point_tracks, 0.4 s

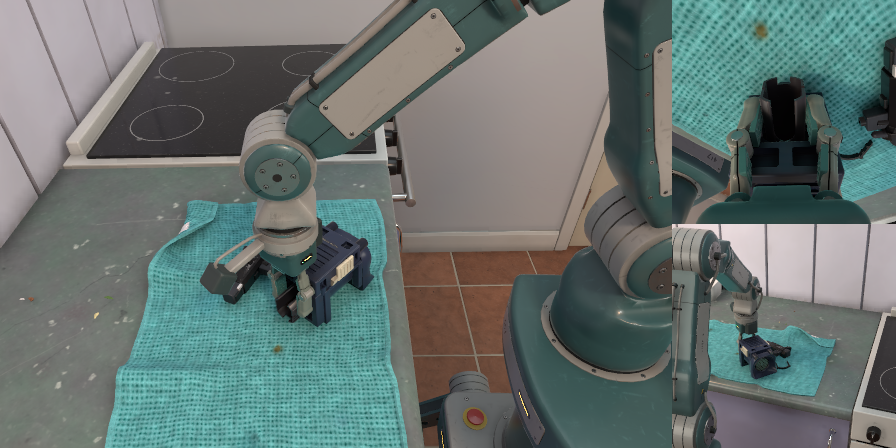R -53 90 607, 1 78 63, -75 -41 51, 29. Camera 507, -3 -76 -65
0: (284.0, 220.3, 0.531)
1: (305.6, 307.6, 0.595)
2: (276.8, 287.8, 0.620)

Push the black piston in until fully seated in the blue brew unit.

0: (291.4, 218.7, 0.540)
1: (291.6, 307.1, 0.599)
2: (279.9, 298.9, 0.609)
